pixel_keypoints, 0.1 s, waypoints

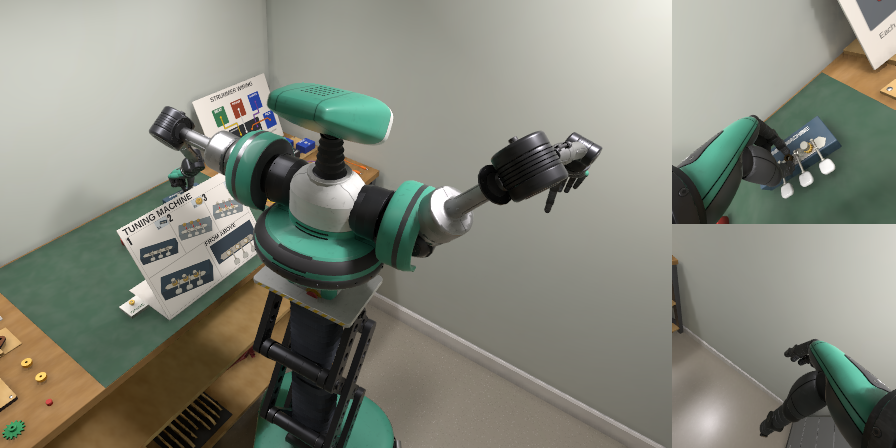R 564 -70 1209, -5 78 62, 50 -52 69, 96, tips 15 -12 123, 21 106 124, 4 106 125, -13 107 122, -28 104 102. L -573 -127 1779, -10 76 65, 76 47 -44, 2, tips 15 -36 125, 16 -61 126, 7 -45 63, -10 -42 56, -22 -41 51. Base. Camera 1092, 5 -78 -62

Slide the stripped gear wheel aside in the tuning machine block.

R730399500710475500717443500 L347408498352448500350446497t501487495i502515495m500500500r500499500l501501501 B500500500
